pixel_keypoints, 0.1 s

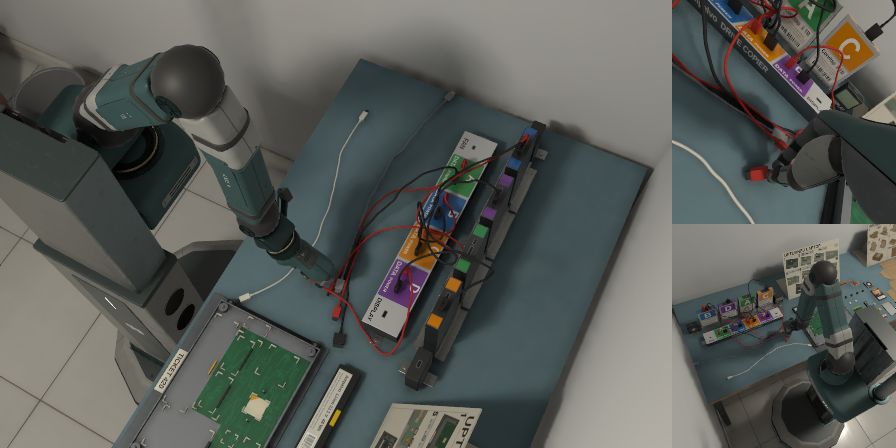R -48 105 1522, -9 38 92, 88 47 -11, 0, tips 15 39 125, 17 53 126, 7 45 63. Base. Camera 1431, -7 -44 -89

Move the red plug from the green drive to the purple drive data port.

R477555504468582503477590503t501516495i502486495m500500501 B500500500
